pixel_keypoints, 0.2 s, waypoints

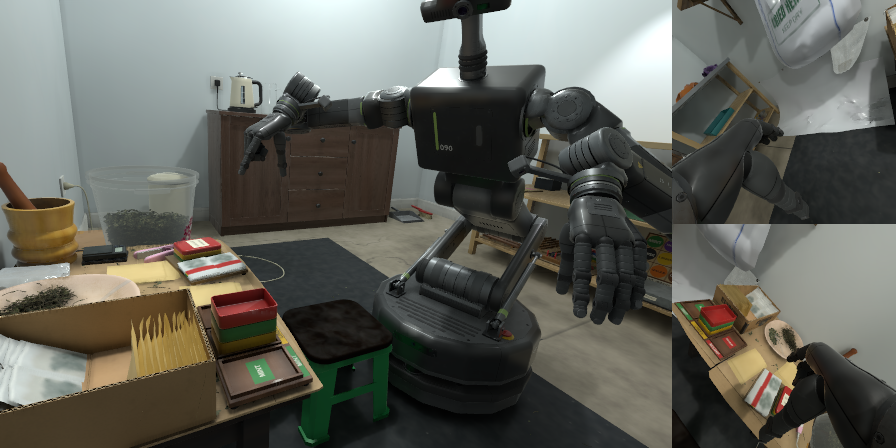R -167 -122 827, -14 97 21, -65 7 -76, 72, tips 15 -12 123, 15 105 124, 7 43 74, -10 40 66, -21 39 60. L 312 95 471, -14 98 11, 35 -6 94, 96, tips 15 12 123, 21 -106 124, 4 -106 125, -13 -107 122, -28 -104 102. Base. Camera 379, 8 -96 -28

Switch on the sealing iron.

R414354516427431516401434534t500511502i500483502m500500500r500500500l500500500 B500500500
